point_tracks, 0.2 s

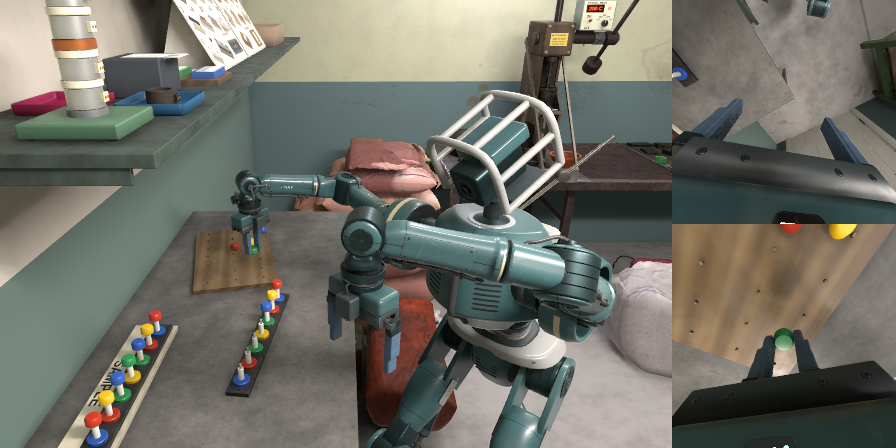R -250 73 1549, 1 91 41, 61 -33 72, 27. L 42 202 841, 0 92 40, 70 28 -66, 110. Base. Camera 752, 0 -92 -40
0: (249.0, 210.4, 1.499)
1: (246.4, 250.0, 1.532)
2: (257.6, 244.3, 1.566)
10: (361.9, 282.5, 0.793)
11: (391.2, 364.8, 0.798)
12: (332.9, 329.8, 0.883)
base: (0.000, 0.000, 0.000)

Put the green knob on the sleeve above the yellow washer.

0: (249.6, 216.0, 1.447)
1: (247.7, 256.5, 1.481)
2: (258.0, 251.2, 1.511)
10: (362.0, 283.4, 0.793)
11: (391.3, 365.7, 0.798)
12: (333.1, 330.6, 0.884)
